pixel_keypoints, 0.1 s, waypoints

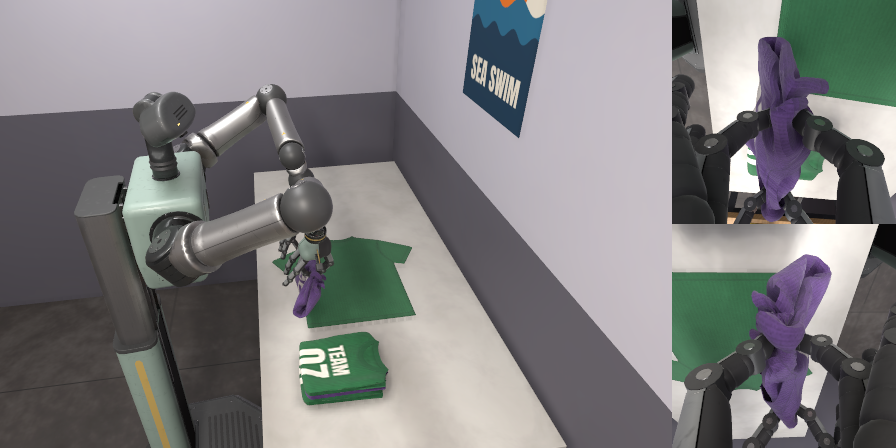R -64 143 1415, -5 74 67, -97 13 -21, 8, tips 0 -14 144, 23 88 141, 0 11 145, -23 78 145. L -93 74 1521, 3 87 50, 97 -15 20, 7, tips 0 14 144, 23 -78 145, 0 -10 145, -23 -78 145. Base. Camera 1939, -1 -84 -54

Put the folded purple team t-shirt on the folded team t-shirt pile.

R478528500481570499475572501t500507497i500501499m500489495r500500500 L467484500473532500468534501t500494497i500500500m500510496r500500500 B457409473
